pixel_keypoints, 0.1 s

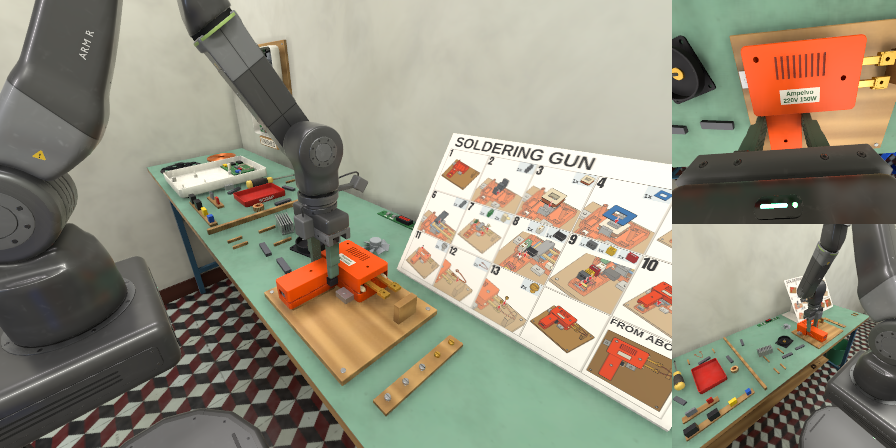R -22 77 588, 6 89 46, 61 34 -72, 45. Base. Camera 402, -5 -88 -47

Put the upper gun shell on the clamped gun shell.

R482477503480552496497571509 B500500500
